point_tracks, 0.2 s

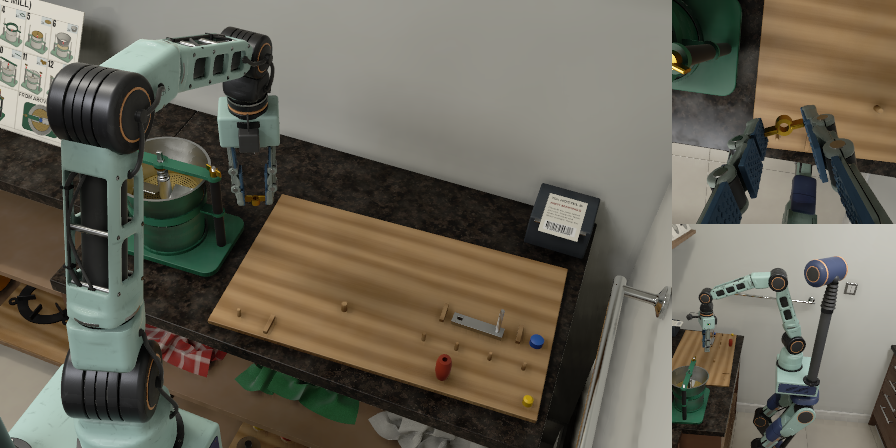R -140 -56 1417, -1 71 71, 100 -4 5, 35. Base. Camera 2013, 2 -71 -71
0: (249.5, 136.1, 1.332)
1: (237.8, 191.0, 1.415)
2: (269.7, 190.0, 1.418)
base: (0.000, 0.000, 0.000)

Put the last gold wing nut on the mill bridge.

0: (222.3, 118.3, 1.340)
1: (221.8, 173.3, 1.425)
2: (233.4, 173.0, 1.426)
